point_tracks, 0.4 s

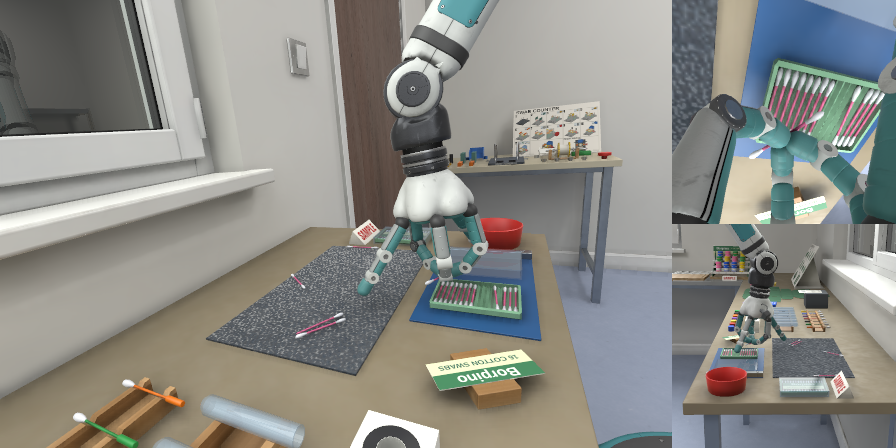R 154 73 486, 22 96 17, 41 7 -91, 0, tips 0 -6 133, 109 -35 133, 6 6 133, -7 7 133, -111 -36 131. Base. Camera 246, -11 -96 -25
0: (429.5, 192.2, 0.465)
1: (439.4, 273.6, 0.495)
2: (449.5, 276.6, 0.476)
3: (0.000, -0.006, 0.133)
4: (0.109, -0.035, 0.133)
5: (0.006, 0.006, 0.133)
6: (-0.007, 0.007, 0.133)
7: (-0.111, -0.036, 0.131)
base: (0.000, 0.000, 0.000)

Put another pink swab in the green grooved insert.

0: (455.9, 197.2, 0.447)
1: (465.5, 279.6, 0.481)
2: (480.6, 279.7, 0.469)
3: (0.000, -0.005, 0.132)
4: (0.110, -0.036, 0.132)
5: (0.003, 0.005, 0.132)
6: (-0.004, 0.005, 0.132)
7: (-0.112, -0.036, 0.130)
